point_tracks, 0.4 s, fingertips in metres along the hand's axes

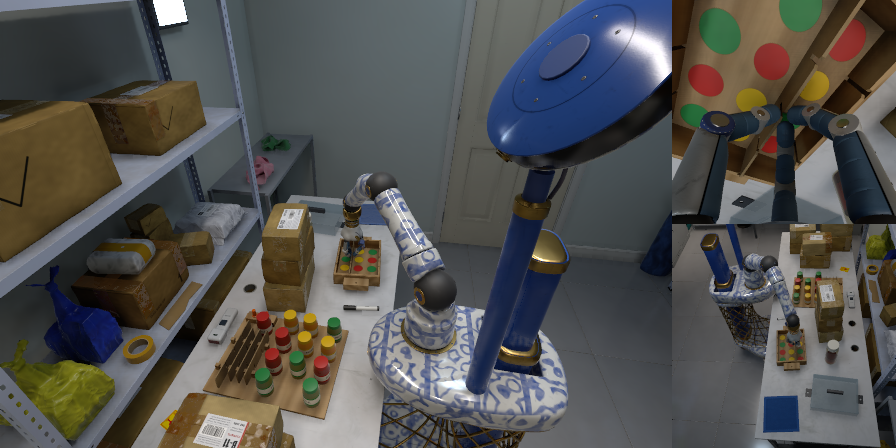R 66 125 1556, 1 84 55, -99 -6 10, 7, tips 0 -13 145, 9 7 145, -9 7 144. Base. Camera 1041, -3 -83 -56
0: (350.8, 229.1, 1.490)
1: (353.6, 252.5, 1.554)
2: (347.2, 252.1, 1.557)
3 thumb: (0.000, -0.013, 0.145)
4 index: (0.009, 0.007, 0.145)
5 middle: (-0.009, 0.007, 0.144)
base: (0.000, 0.000, 0.000)

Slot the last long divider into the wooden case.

0: (348.2, 223.7, 1.429)
1: (351.9, 248.4, 1.493)
2: (343.8, 247.8, 1.496)
3 thumb: (0.000, -0.014, 0.146)
4 index: (0.013, 0.007, 0.146)
5 middle: (-0.012, 0.008, 0.146)
